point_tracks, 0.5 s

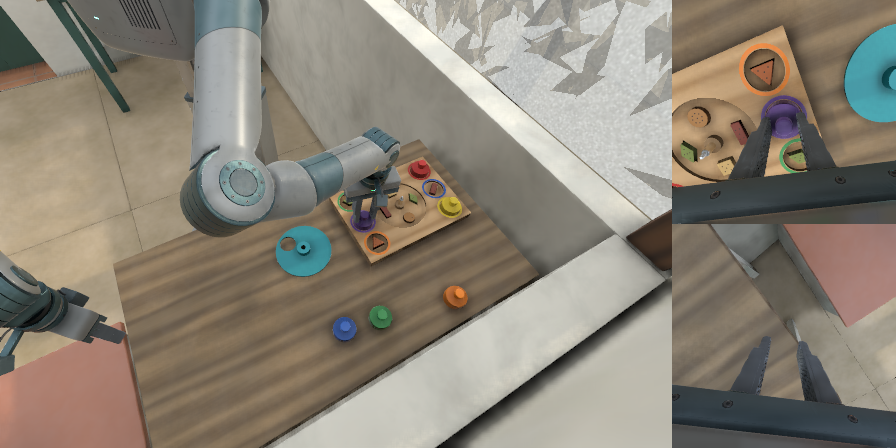R -476 227 666, -3 50 87, -96 -26 11, 38. L 77 -23 873, -3 50 87, -96 22 -16, 36. Base. Camera 804, 3 -50 -87
0: (66.0, 318.5, 0.562)
1: (118.6, 336.4, 0.663)
2: (94.1, 328.0, 0.670)
10: (368.7, 188.6, 0.769)
11: (353.5, 216.7, 0.869)
12: (373.1, 212.3, 0.877)
base: (0.000, 0.000, 0.000)

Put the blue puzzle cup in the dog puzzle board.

0: (66.1, 318.5, 0.562)
1: (118.7, 336.4, 0.663)
2: (94.1, 328.0, 0.670)
10: (367.4, 198.1, 0.711)
11: (351.2, 227.0, 0.811)
12: (372.3, 222.2, 0.820)
